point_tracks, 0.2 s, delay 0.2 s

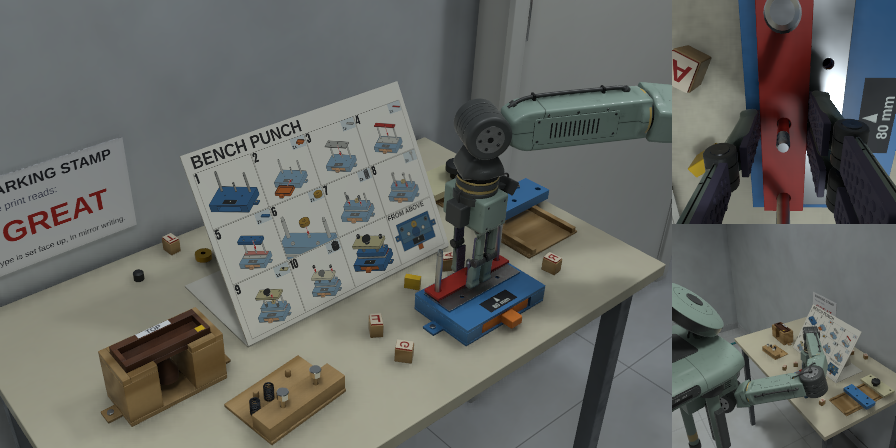R 211 68 1340, 1 83 55, 62 43 -66, 31. Base. Camera 1657, -1 -83 -55
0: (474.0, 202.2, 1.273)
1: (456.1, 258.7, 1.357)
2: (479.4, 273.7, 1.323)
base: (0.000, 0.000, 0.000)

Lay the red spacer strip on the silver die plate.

0: (473.9, 203.3, 1.274)
1: (453.2, 257.8, 1.362)
2: (482.4, 276.7, 1.320)
